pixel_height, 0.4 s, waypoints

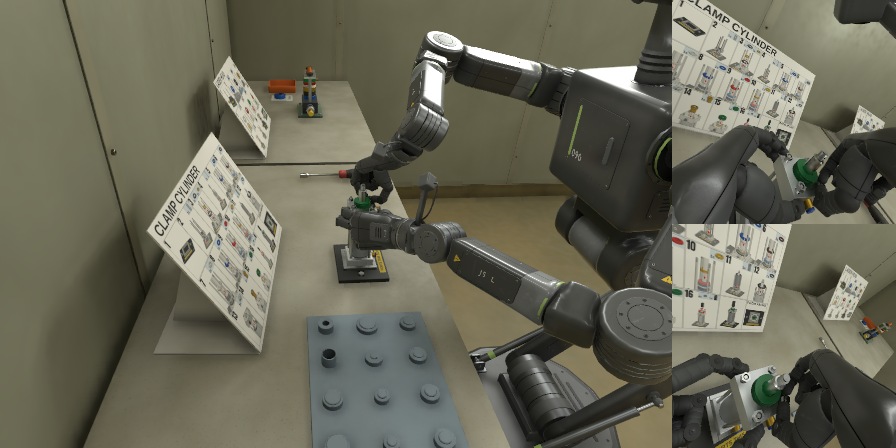R 85 465 845, 0 100 0, -70 0 72, 1, tips 17 35 106, 19 58 106, 7 43 69, -10 40 61, -21 40 55. L 69 468 796, -8 34 94, 100 0 8, 52, tips 16 -14 124, 23 -80 125, 6 -80 126, -10 -43 56, -22 -42 51. Base. Camera 614, 1 53 85, 100 -2 0

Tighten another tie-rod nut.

R368201148499423499499t501501500i500500501m499500505r500500504l500499504 L362213146500500500485t504463490i498519496m499518496r499500501l501501501 B500500500
